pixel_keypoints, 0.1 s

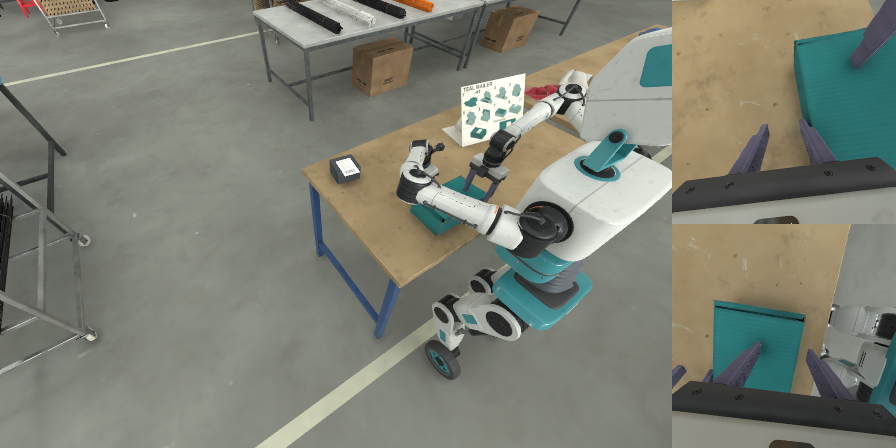R 578 -120 1162, 2 64 76, 53 64 -56, 84. L 407 -178 1260, 37 40 84, 51 66 -54, 56. Base. Camera 1721, -1 -63 -78

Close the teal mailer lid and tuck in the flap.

R645424513626449510646469505 L586417500 B500500500
